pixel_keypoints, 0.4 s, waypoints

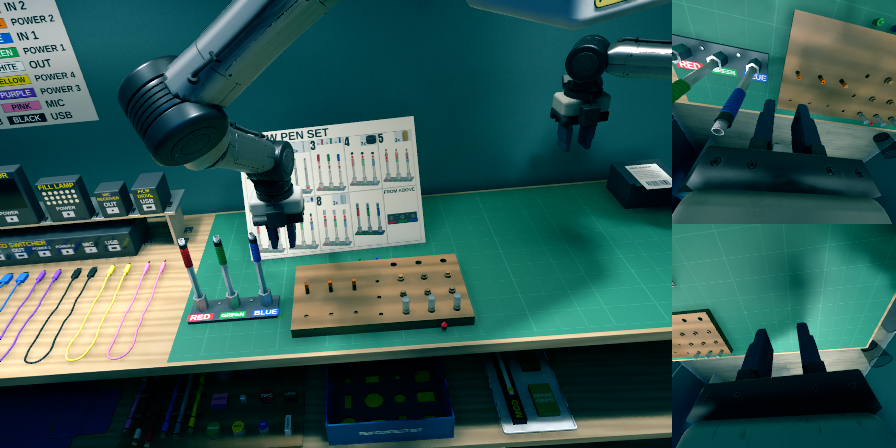R 495 -171 1098, 10 82 56, 99 -13 2, 32. L -103 28 1043, 10 82 56, 100 -8 -5, 24. Base. Camera 770, -9 -82 -56

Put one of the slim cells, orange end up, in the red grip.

R745292500 L460505556479575553458577553 B500500500
